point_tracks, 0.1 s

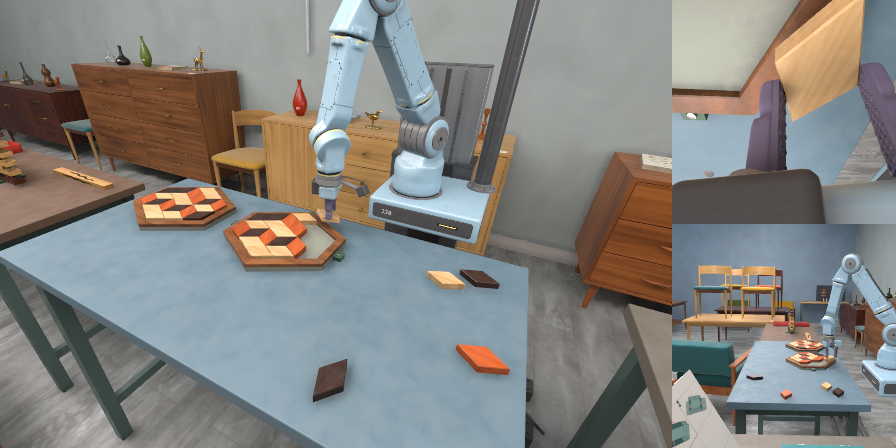R -18 -27 875, -2 87 49, 21 -47 86, 41. Base. Camera 469, 2 -87 -49
0: (328.5, 169.9, 0.816)
1: (325.4, 218.2, 0.848)
2: (330.6, 207.9, 0.901)
base: (0.000, 0.000, 0.000)

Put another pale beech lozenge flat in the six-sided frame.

0: (319.2, 171.7, 0.810)
1: (318.3, 219.5, 0.846)
2: (320.6, 210.4, 0.891)
